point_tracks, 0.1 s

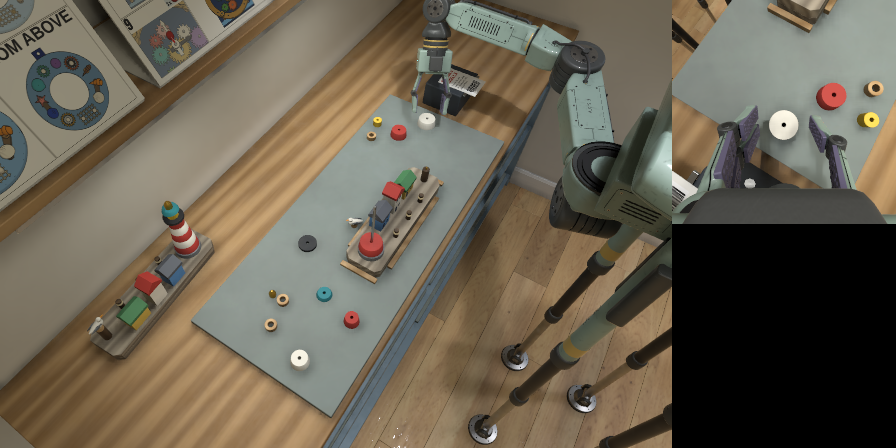R 254 -319 1322, -2 90 43, -100 -4 3, 65. Base. Camera 977, -1 -57 -82
0: (433.0, 59.6, 1.269)
1: (443.9, 106.3, 1.320)
2: (412.6, 105.3, 1.323)
base: (0.000, 0.000, 0.000)

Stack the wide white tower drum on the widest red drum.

0: (433.2, 59.6, 1.268)
1: (444.0, 106.2, 1.320)
2: (412.6, 105.3, 1.323)
